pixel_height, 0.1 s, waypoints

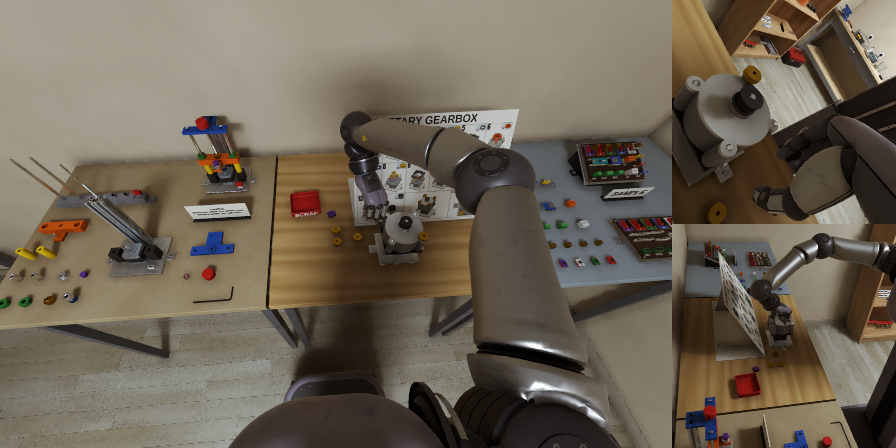R 91 527 381, 0 100 0, 38 0 -93, 21, tips 13 16 104, 12 62 105, 6 36 62, -8 34 55. Base. Camera 669, 0 83 55, 100 0 0

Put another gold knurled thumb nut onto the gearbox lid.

R359220091500376500501t500500500i500500500m500500499r500501500 B500500500
